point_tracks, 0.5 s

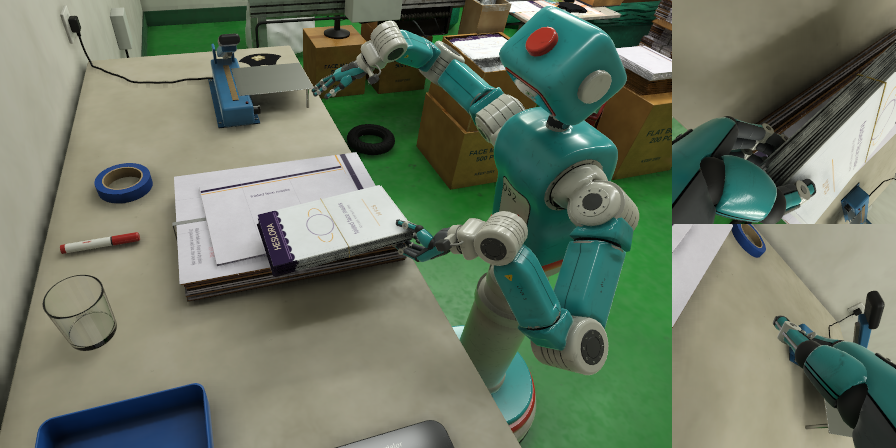R 11 -275 1012, -12 73 68, -97 -22 6, 24, tips 45 58 57, 21 88 71, 3 95 73, -14 90 70, -31 75 62. L 100 11 734, -76 -52 40, 20 -77 -60, 18, tips 10 -18 82, 15 -46 83, 3 -45 83, -8 -42 79, -18 -40 72. Camera 625, 4 -74 -67
0: (347.4, 45.9, 0.931)
1: (349.4, 101.4, 1.011)
2: (330.2, 97.4, 1.014)
3: (0.045, 0.058, 0.057)
4: (0.021, 0.088, 0.071)
5: (0.003, 0.095, 0.073)
6: (-0.014, 0.090, 0.070)
7: (-0.031, 0.075, 0.062)
10: (461.9, 271.6, 0.685)
11: (400.7, 220.8, 0.722)
12: (393.9, 238.9, 0.745)
13: (0.010, -0.018, 0.082)
14: (0.015, -0.046, 0.083)
15: (0.003, -0.045, 0.083)
16: (-0.008, -0.042, 0.079)
17: (-0.018, -0.040, 0.072)

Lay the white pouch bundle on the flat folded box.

0: (349.6, 39.1, 0.945)
1: (351.4, 94.4, 1.024)
2: (332.5, 90.2, 1.028)
3: (0.046, 0.058, 0.057)
4: (0.022, 0.090, 0.069)
5: (0.003, 0.095, 0.074)
6: (-0.014, 0.090, 0.071)
7: (-0.031, 0.076, 0.061)
10: (407.8, 232.1, 0.763)
11: (354.6, 189.4, 0.800)
12: (351.2, 199.4, 0.814)
13: (0.006, -0.038, 0.074)
14: (0.014, -0.033, 0.080)
15: (0.004, -0.041, 0.082)
16: (-0.007, -0.038, 0.078)
